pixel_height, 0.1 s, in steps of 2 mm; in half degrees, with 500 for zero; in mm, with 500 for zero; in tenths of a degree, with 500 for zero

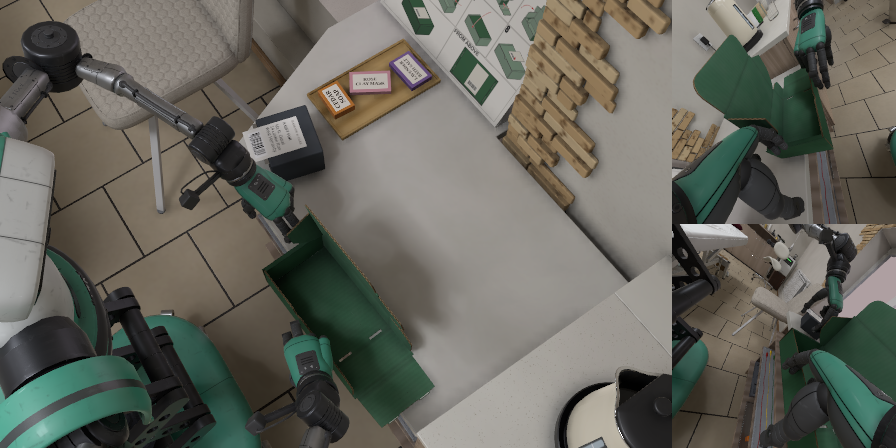R -123 1265 321, -5 99 15, -27 -16 95, 90, tips 15 -6 125, 24 99 125, 7 100 125, -10 40 66, -21 39 60. L -179 1220 573, -3 100 2, -86 -4 51, 70, tips 15 -4 124, 24 -89 125, 7 -89 125, -10 -40 66, -22 -39 59. Base. Camera 2041, -4 90 42, 100 5 0

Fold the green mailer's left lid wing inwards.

R300364386500498500500t500500500r500499500l500500499 L271224410500500500501t500500500i500500500m500500500r500500499l500500500 B500500500
